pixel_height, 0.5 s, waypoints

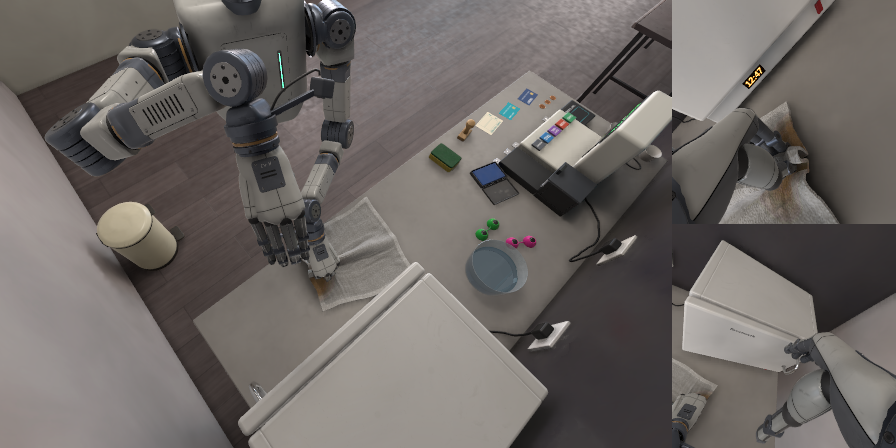R -51 464 231, 0 100 0, 36 0 -93, 96, tips 15 -12 123, 21 106 124, 4 106 125, -13 107 122, -28 104 102. L -6 913 290, 0 100 -1, -45 1 89, 0, tips 15 -37 124, 22 -51 126, 3 -49 125, -12 -47 122, -28 -49 110. Camera 929, 5 89 44, 100 -5 0

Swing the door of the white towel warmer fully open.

R288222464t500501500i500499500m500499500r500499500l500499500 L314271014501500500500t506456474i496528485m502512493r500500500l500500500
